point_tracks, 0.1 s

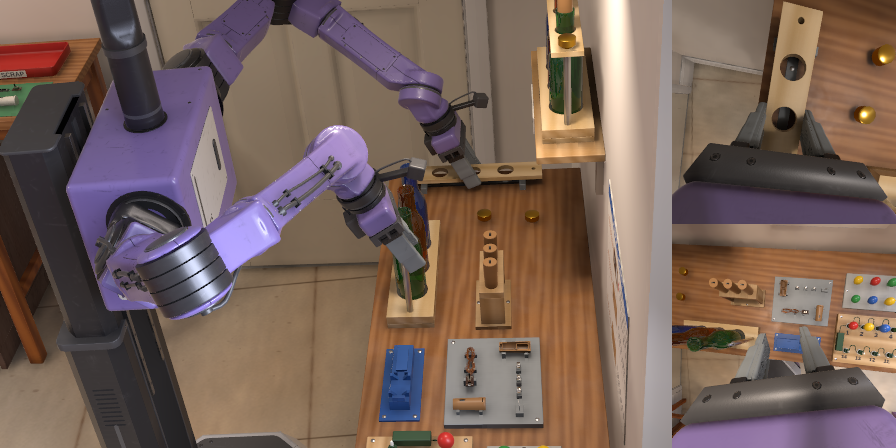R 110 41 1660, 54 64 56, 15 58 -80, 44. L 268 -101 2192, 52 71 48, -11 61 -78, 47. Base. Camera 1288, -13 -79 -60
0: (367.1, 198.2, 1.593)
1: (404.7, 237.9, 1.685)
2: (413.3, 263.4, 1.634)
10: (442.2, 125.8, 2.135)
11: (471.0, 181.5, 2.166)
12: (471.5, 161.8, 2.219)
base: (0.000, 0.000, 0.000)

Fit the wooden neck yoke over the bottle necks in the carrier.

0: (366.8, 198.2, 1.593)
1: (404.5, 237.9, 1.685)
2: (413.0, 263.3, 1.634)
10: (440.6, 112.7, 2.117)
11: (469.7, 167.5, 2.152)
12: (470.3, 150.9, 2.196)
